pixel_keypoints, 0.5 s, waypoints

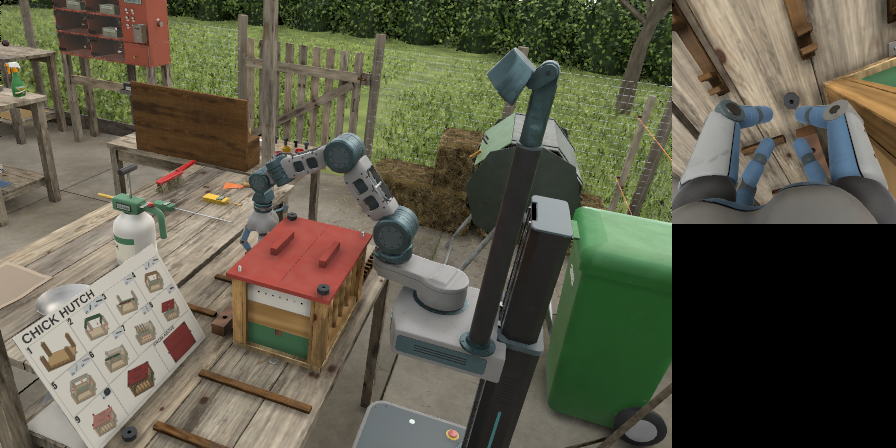R -242 95 1661, -8 89 45, 6 46 -89, 47, tips 0 -33 158, 33 0 158, 0 33 158, -32 0 158. Base. Camera 950, 8 -89 -45

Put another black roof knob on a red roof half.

R433524523433563522432578523t500500500i500500500m500500500r499500500
